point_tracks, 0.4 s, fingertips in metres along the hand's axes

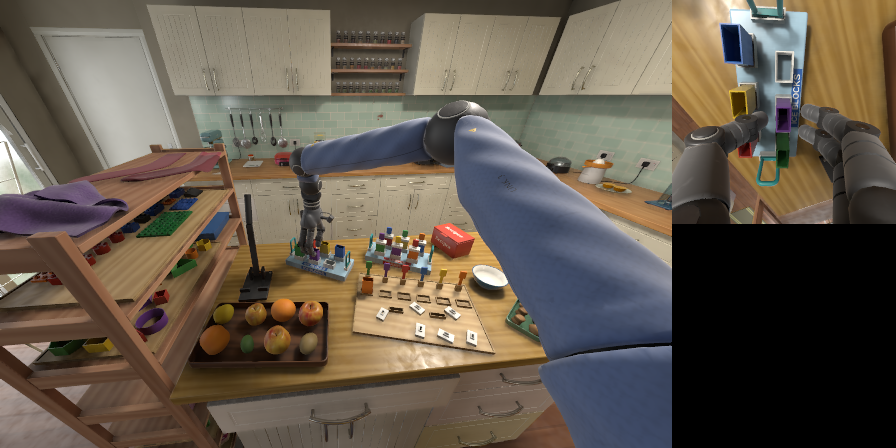R -89 92 905, 0 88 48, -42 44 -80, 41, tips 0 -33 177, 15 31 179, -15 31 178. Base. Head -5 30. Camera 640, 0 -87 -50
0: (311.6, 219.6, 0.847)
1: (316.8, 242.0, 0.930)
2: (309.2, 249.9, 0.881)
3 thumb: (0.000, -0.033, 0.177)
4 index: (0.015, 0.031, 0.179)
5 middle: (-0.015, 0.031, 0.178)
base: (0.000, 0.000, 0.000)
head: (-0.090, 0.515)

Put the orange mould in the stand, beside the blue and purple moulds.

0: (324.0, 218.4, 0.803)
1: (328.1, 241.7, 0.887)
2: (321.2, 250.7, 0.835)
3 thumb: (0.000, -0.034, 0.177)
4 index: (0.015, 0.033, 0.178)
5 middle: (-0.015, 0.033, 0.178)
head: (-0.088, 0.515)
